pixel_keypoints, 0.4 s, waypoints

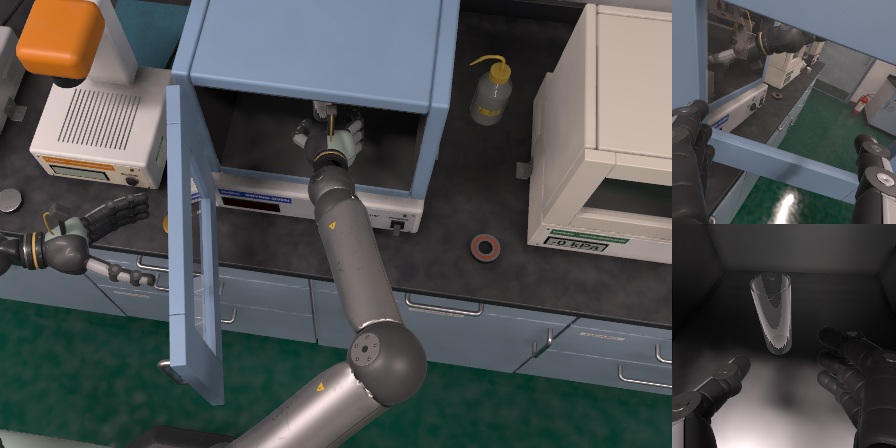R -14 -189 1323, -3 -57 82, 100 -5 0, 61, tips 0 -40 145, 23 39 147, 0 38 146, -23 39 147. L -317 29 1143, 96 -8 26, 22 78 -58, 126, tips 0 76 145, 23 -74 147, 0 -74 147, -23 -74 147. Camera 1378, 0 -39 -92

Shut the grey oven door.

R517450482494412491540412490t500500500i500500500m500500500 L222516417305591439306466432
